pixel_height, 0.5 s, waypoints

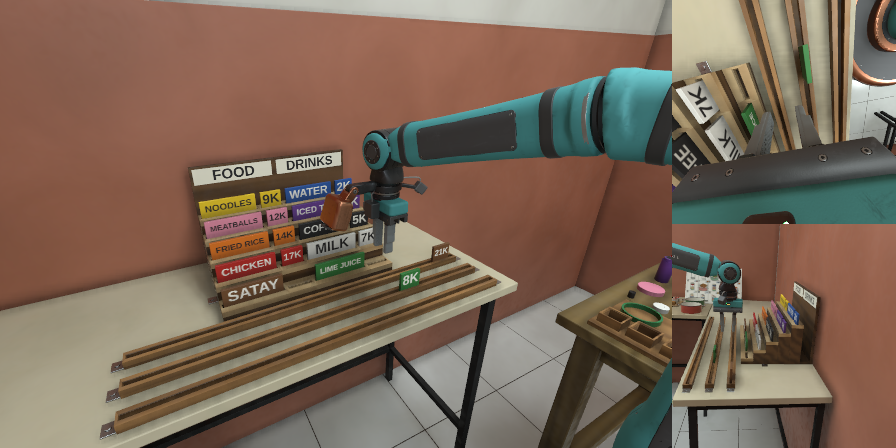R 103 356 693, -1 100 0, 45 0 -89, 32. Base. Camera 463, -1 40 92, 100 2 0

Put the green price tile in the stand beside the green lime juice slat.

R410258076499500498500 B500500500
